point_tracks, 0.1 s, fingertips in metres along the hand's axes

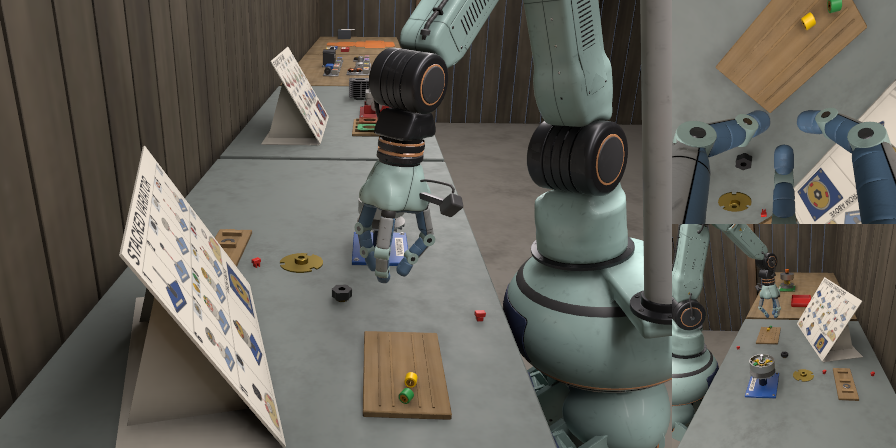R 70 58 861, -8 94 34, -97 1 -25, 28, tips 0 -22 146, 19 10 146, -19 11 146. Base. Camera 512, 0 -93 -37
0: (395.9, 181.6, 0.820)
1: (402.8, 265.2, 0.867)
2: (369.7, 266.2, 0.855)
3 thumb: (0.000, -0.022, 0.146)
4 index: (0.019, 0.010, 0.146)
5 middle: (-0.019, 0.011, 0.146)
base: (0.000, 0.000, 0.000)

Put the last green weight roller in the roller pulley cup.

0: (400.3, 207.4, 0.770)
1: (410.5, 292.8, 0.820)
2: (377.0, 297.7, 0.804)
5 middle: (-0.020, 0.011, 0.146)
